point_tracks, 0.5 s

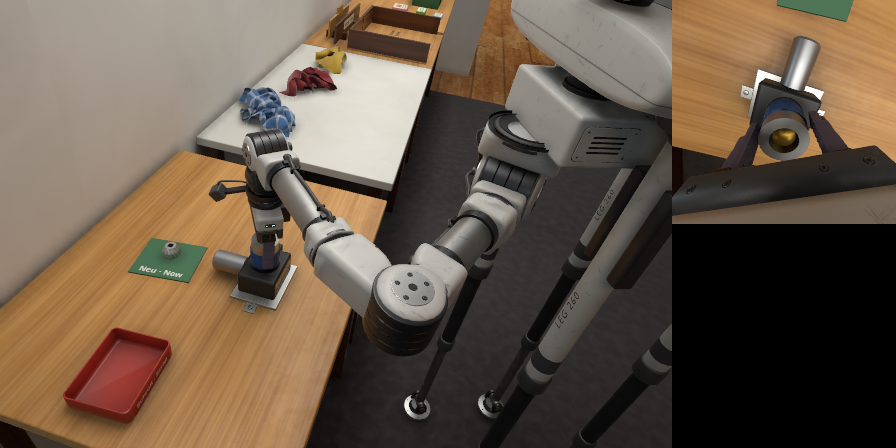R -141 50 904, -11 77 63, -27 -63 73, 67. Base. Camera 718, 10 -77 -63
0: (264.6, 199.5, 0.829)
1: (267.5, 263.5, 0.872)
2: (260.7, 233.8, 0.936)
base: (0.000, 0.000, 0.000)

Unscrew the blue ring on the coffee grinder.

0: (264.5, 199.5, 0.829)
1: (246.0, 257.8, 0.878)
2: (280.9, 239.0, 0.930)
